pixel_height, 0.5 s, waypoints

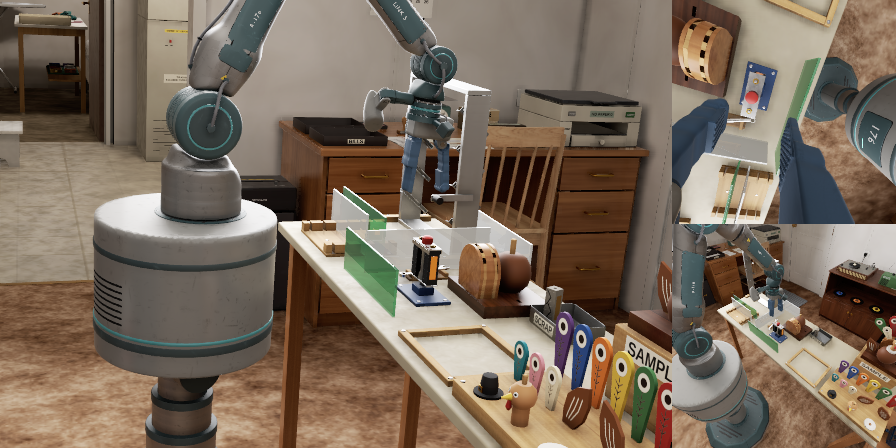R 180 414 1841, -10 99 -4, -94 -11 -31, 60. Base. Camera 658, 2 26 96, 100 -7 0

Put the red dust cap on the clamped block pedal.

done
